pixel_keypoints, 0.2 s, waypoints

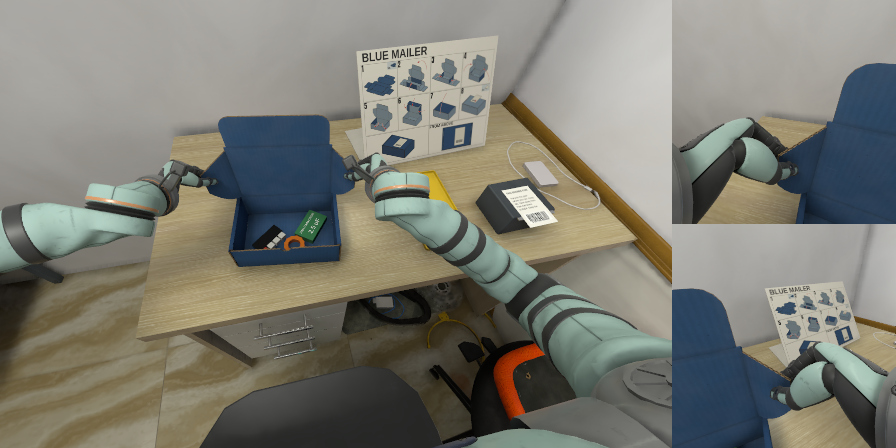R 29 -106 561, -64 3 77, 55 -68 48, 0, tips 12 33 104, 16 43 106, 4 43 105. L -252 -91 541, 51 -3 86, 69 61 -39, 0, tips 12 -33 105, 17 -43 106, 3 -43 105. Base. Head -12 47. Camera 572, 3 -56 -82

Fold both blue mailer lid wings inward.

R545420475501433493508424491t503517493i500485494m500494497 L322433483386440496380433494t504481492i499515493m501507496 B500500500
